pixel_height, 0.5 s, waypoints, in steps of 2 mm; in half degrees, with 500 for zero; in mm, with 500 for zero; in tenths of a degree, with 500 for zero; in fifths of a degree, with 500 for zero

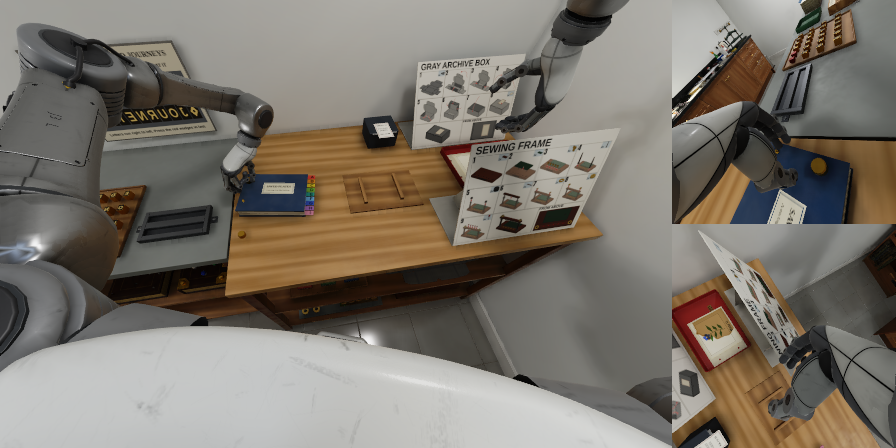R 369 275 487, -27 76 59, 46 64 -62, 60, tips 12 13 134, 25 88 135, 7 89 136, -11 89 131. L -306 556 514, -1 100 1, 69 0 72, 40, tips 14 -22 134, 25 -79 135, 7 -79 135, -11 -43 71. Base. Head 9 57. Camera 1510, 0 84 54, 100 0 0

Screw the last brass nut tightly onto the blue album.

R502103618500500500499t500500500i500500500m500500500r500500500 L237203476499403499501t500500500i500499500m500499500r500500499 B500500499
